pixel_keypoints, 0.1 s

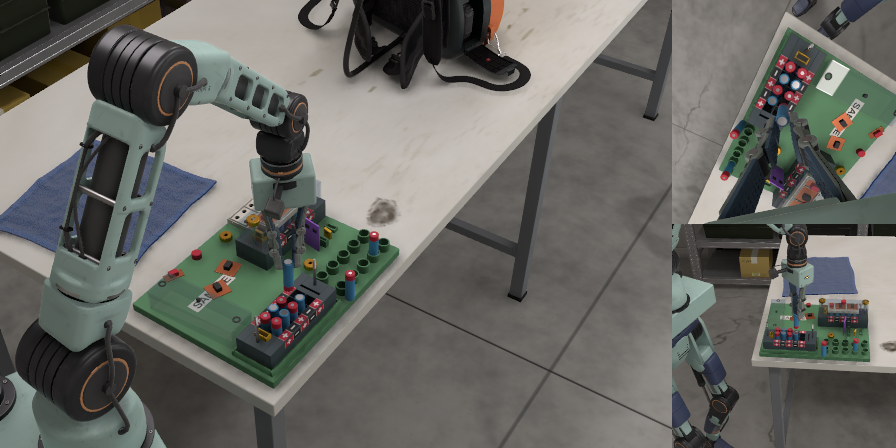R -80 50 1530, 1 76 65, -99 11 -12, 16. Base. Camera 2066, 0 -75 -66

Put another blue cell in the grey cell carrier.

R447470506461553506442555506 B500500500
